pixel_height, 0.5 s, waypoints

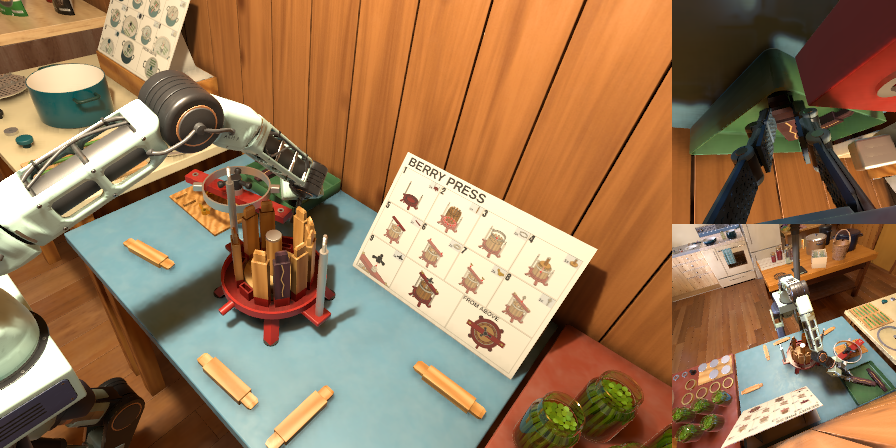R -56 741 963, -14 69 71, -98 0 -20, 22. Base. Camera 787, 5 66 75, 100 -7 0

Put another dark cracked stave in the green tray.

R294193041500501500515 B500500500
